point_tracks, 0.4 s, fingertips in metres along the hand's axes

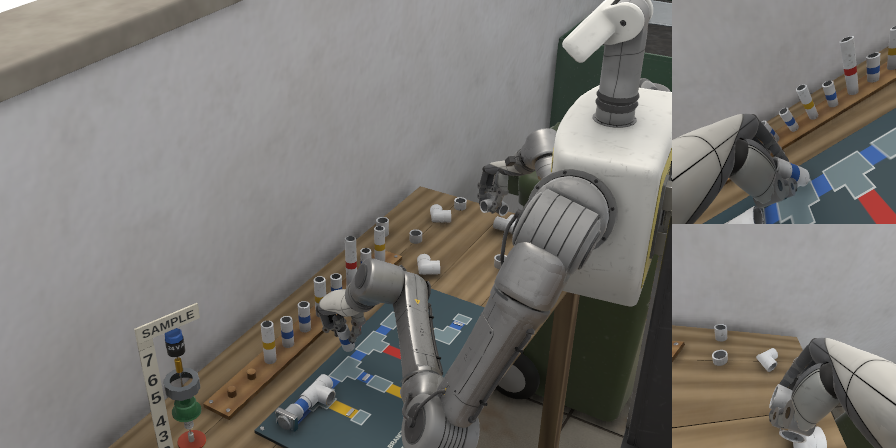R 392 -55 2245, -24 89 39, -45 -46 77, 18, tips 14 24 134, 16 68 136, 7 48 68, -11 47 60. L 18 233 1831, 9 80 59, 82 27 -49, 11, tips 15 -31 134, 16 -68 136, 7 -49 68, -11 -47 60. Base. Camera 1245, -4 -85 -52
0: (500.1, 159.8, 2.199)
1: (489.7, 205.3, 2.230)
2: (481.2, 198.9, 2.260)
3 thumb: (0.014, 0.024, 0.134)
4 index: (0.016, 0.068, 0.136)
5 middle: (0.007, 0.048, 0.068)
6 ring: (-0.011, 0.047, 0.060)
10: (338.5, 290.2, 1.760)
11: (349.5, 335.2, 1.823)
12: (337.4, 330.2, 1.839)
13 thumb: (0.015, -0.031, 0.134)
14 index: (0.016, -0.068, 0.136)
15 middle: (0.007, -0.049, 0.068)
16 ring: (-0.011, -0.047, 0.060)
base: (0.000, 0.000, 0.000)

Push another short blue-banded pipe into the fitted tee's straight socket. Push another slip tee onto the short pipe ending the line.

0: (483.3, 171.6, 2.148)
1: (475.5, 218.0, 2.179)
2: (468.2, 214.9, 2.193)
3 thumb: (0.015, 0.039, 0.131)
4 index: (0.019, 0.054, 0.131)
10: (338.8, 307.6, 1.758)
11: (348.8, 349.9, 1.827)
12: (341.0, 346.6, 1.837)
13 thumb: (0.015, -0.045, 0.130)
14 index: (0.019, -0.053, 0.131)
15 middle: (0.007, -0.049, 0.067)
